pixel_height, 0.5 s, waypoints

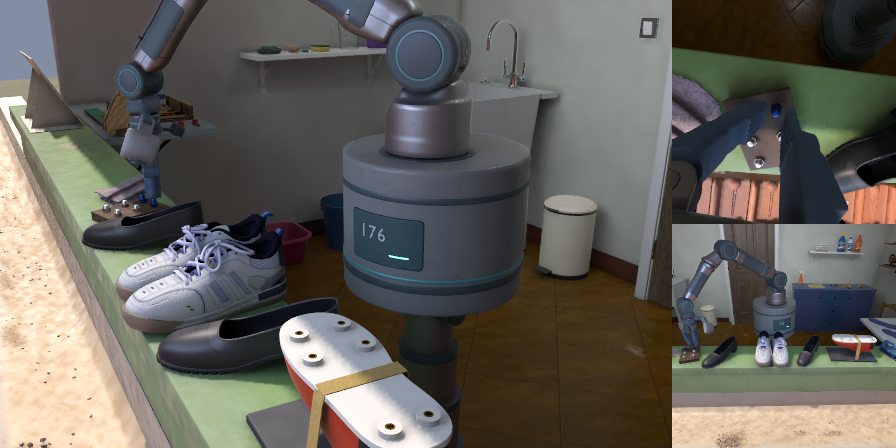R -412 413 1426, 2 100 0, 33 -1 -95, 23. Base. Camera 470, 0 33 95, 100 1 0

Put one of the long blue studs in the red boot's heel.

R154201034500500500495 B500500500
